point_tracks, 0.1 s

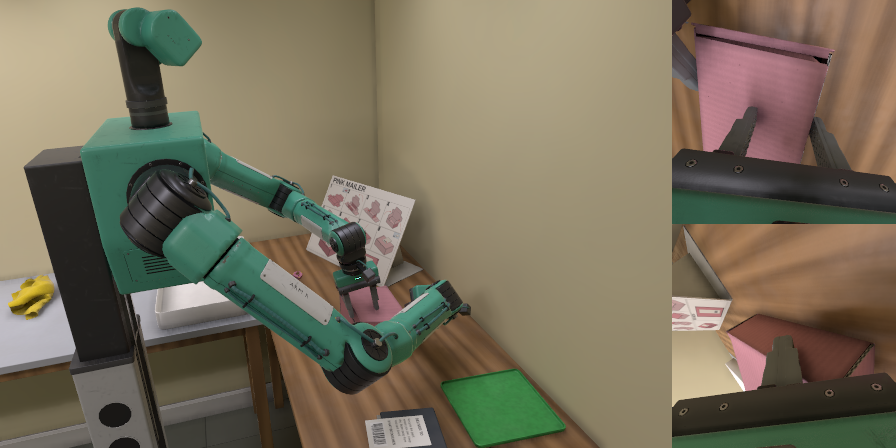R 199 246 1363, -24 34 91, 9 94 -33, 0. L 73 224 1337, 21 90 39, -95 28 -13, 59. Base. Camera 807, -5 -93 -37
0: (426.7, 305.6, 1.254)
1: (408.3, 310.3, 1.366)
2: (409.3, 317.7, 1.360)
10: (353.6, 268.5, 1.290)
11: (348.4, 312.0, 1.332)
12: (376.4, 303.1, 1.342)
base: (0.000, 0.000, 0.000)

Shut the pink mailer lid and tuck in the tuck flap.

0: (426.8, 305.6, 1.253)
1: (408.4, 310.3, 1.366)
2: (409.4, 317.7, 1.359)
10: (354.0, 269.0, 1.292)
11: (344.4, 313.0, 1.331)
12: (376.6, 304.4, 1.344)
